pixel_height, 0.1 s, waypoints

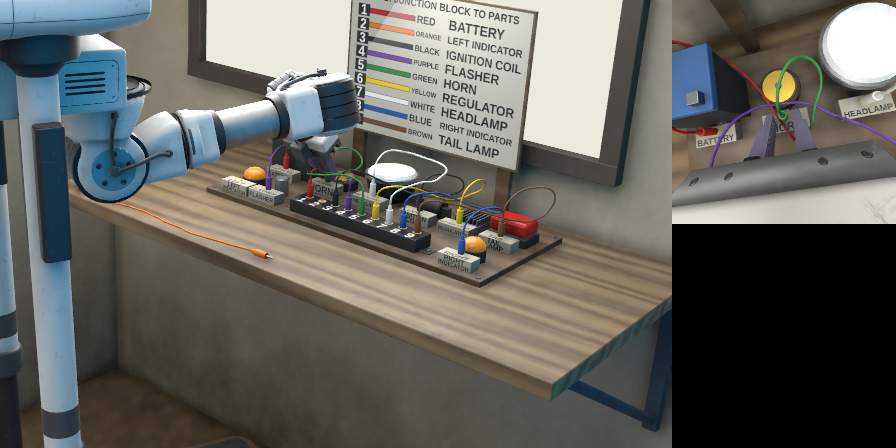R 14 668 2038, 35 83 43, 78 0 -63, 23. Base. Camera 727, 2 36 93, 100 -5 0

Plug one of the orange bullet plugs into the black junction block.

R324170059499500501500 B500500500
